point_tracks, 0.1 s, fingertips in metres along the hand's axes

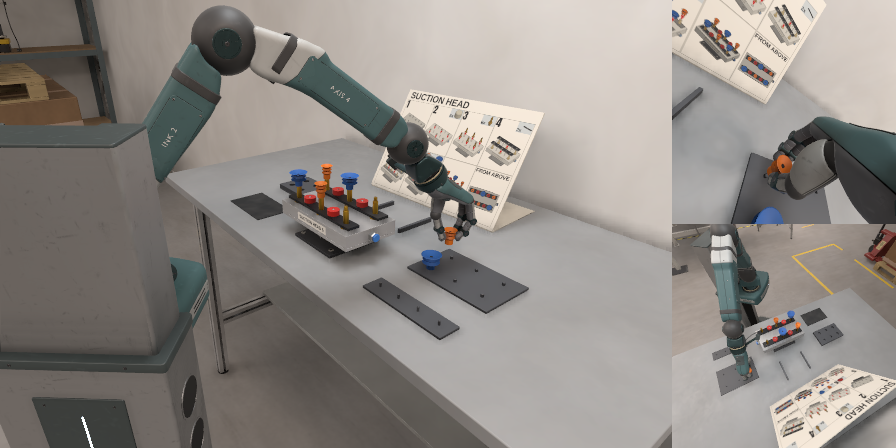R 237 21 998, 1 90 43, 96 -12 24, 15, tips 15 32 124, 24 63 125, 7 63 125. Base. Camera 511, -1 -90 -43
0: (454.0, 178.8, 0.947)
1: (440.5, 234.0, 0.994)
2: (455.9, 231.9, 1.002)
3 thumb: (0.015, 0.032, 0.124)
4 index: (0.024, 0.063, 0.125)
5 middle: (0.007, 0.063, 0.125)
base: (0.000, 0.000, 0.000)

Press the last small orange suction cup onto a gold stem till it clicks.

0: (437.3, 159.8, 0.943)
1: (427.9, 215.8, 0.992)
2: (436.9, 214.5, 0.998)
3 thumb: (0.016, 0.044, 0.120)
4 index: (0.023, 0.057, 0.123)
5 middle: (0.006, 0.057, 0.122)
